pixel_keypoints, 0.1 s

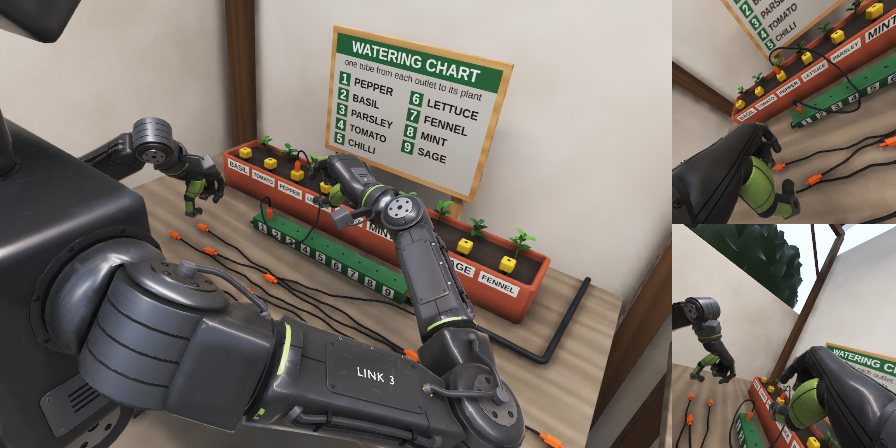R -37 -68 835, -57 19 80, -19 -98 9, 17, tips 15 23 124, 15 68 125, 7 43 73, -10 41 65, -21 39 59. L -280 -31 986, -7 83 55, -42 48 -77, 26, tips 16 -18 106, 16 -76 107, 7 -44 74, -10 -40 66, -22 -39 59. Base. Camera 664, 8 -83 -56

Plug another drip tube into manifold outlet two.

R519416500481460499477427500t499497501i499505501m500500500r500499501l500500500 L364435509361516507376498511t500500500i500500500m500500500r500500500l500500500 B500500500
